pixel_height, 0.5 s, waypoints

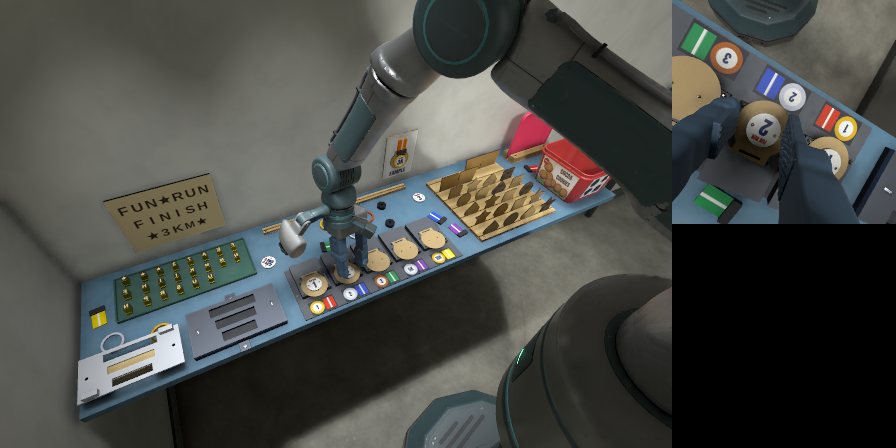R 21 683 491, 8 96 -28, -78 -12 -62, 43. Base. Camera 733, 0 73 68, 100 0 0

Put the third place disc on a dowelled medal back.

R388230055503430506500
